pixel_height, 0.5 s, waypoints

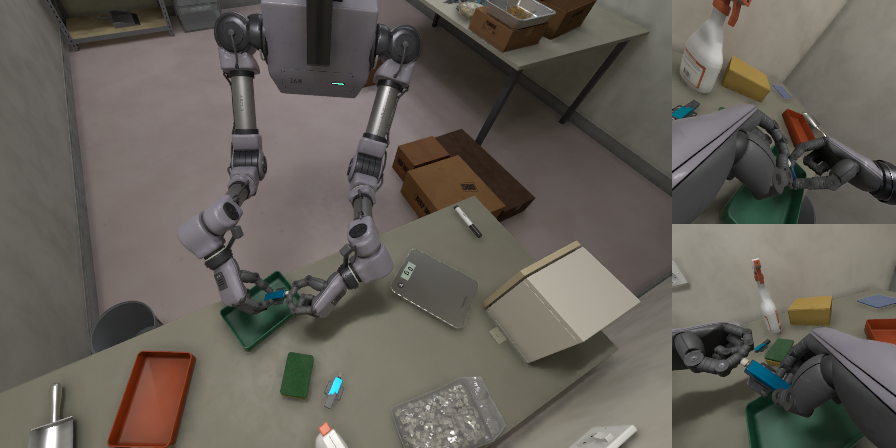R -115 756 301, 72 69 3, 1 4 -100, 12, tips 13 30 124, 21 58 123, 5 57 125, -12 43 55, -28 40 50. L -66 723 293, -93 31 18, 14 -15 98, 0, tips 16 -41 106, 21 -49 108, 5 -45 63, -12 -43 56, -28 -40 51. Base. Camera 871, 5 82 57, 100 -7 0

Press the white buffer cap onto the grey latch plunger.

R269296121499500499488t507539481i499487495m500482490r500500500l500500500 L283294141501500500500t501494499i499505498m500500500r500501501l500500500 B500500500
